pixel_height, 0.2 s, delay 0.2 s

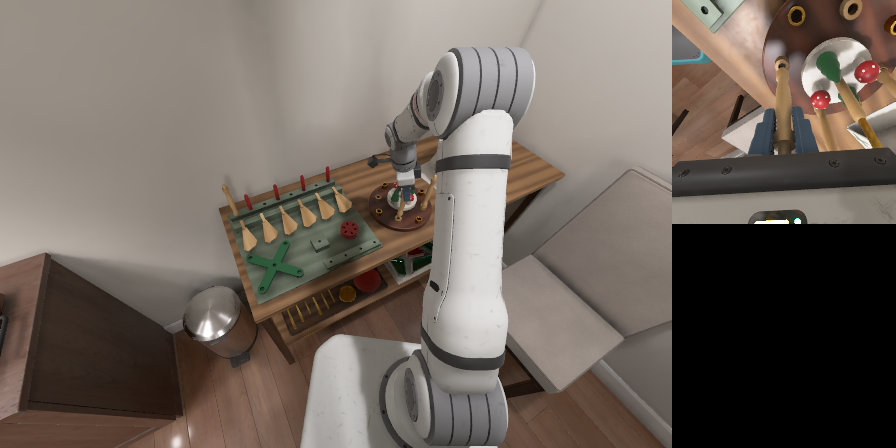R 224 620 597, 26 97 -2, 8 0 100, 17. Camera 776, 0 79 61, 100 0 0

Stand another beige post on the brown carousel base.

R405196147500500500492
